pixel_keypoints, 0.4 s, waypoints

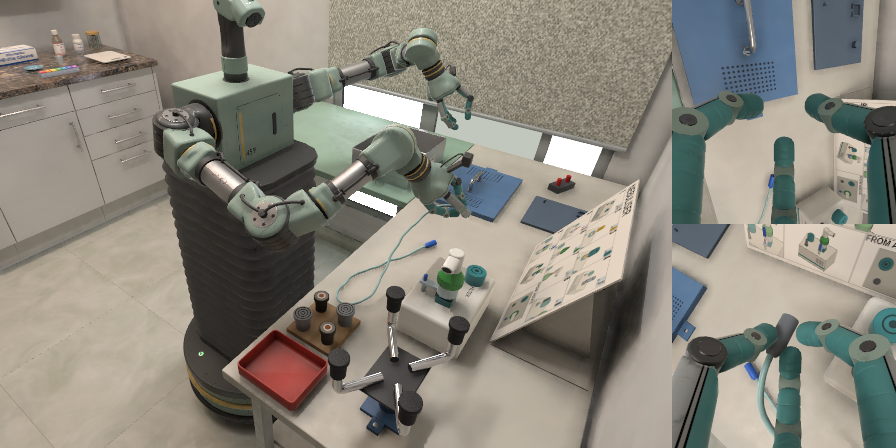R 276 -35 952, 69 49 53, -41 87 -27, 14, tips 0 -15 148, 17 10 147, -6 9 144. L 359 -306 1247, 53 75 39, 84 -40 -38, 37, tips 0 27 146, 23 -13 146, -23 -13 147. Base. Camera 705, 4 -82 -57

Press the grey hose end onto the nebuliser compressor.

R588438481622478476615487489t500509496i500500500m505487494 L602291500630336499610352502t500500500i499500500m500500500 B500500500
